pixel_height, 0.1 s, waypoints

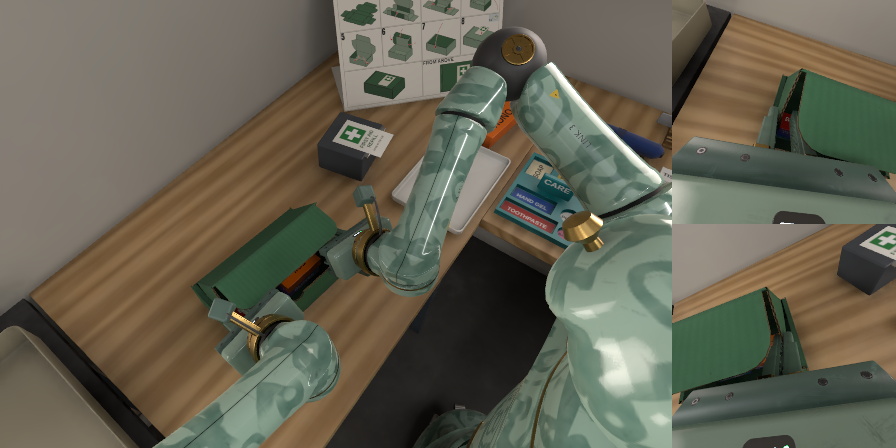R -31 604 392, -56 59 58, 75 7 65, 2. L -170 601 251, -59 61 53, 64 -6 77, 18. Base. Camera 724, -2 82 57, 100 2 0

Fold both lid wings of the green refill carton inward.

R325235118499500499498 L240317138499501499500 B500500500
